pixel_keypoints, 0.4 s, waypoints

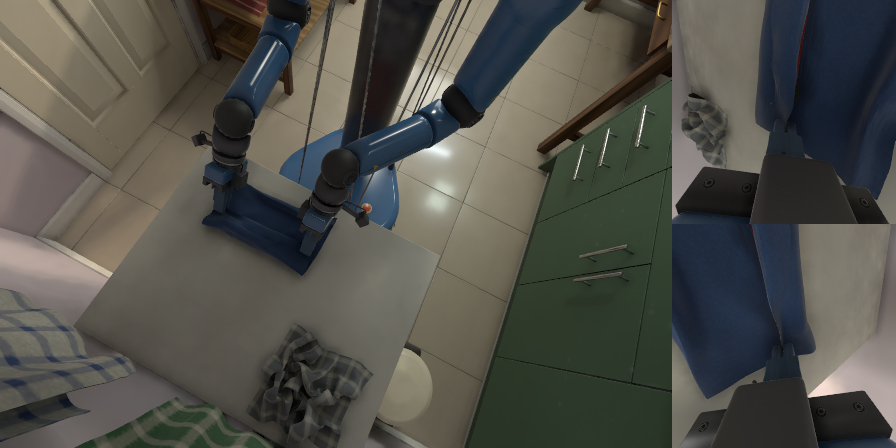R -278 -44 742, -33 74 58, -31 49 -81, 2. L -67 57 729, -34 75 57, 31 -49 82, 2. Base. Camera 1521, 8 -30 -95

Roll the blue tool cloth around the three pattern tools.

R393408504388469499383473507 L488475506474528507469538499 B500500500
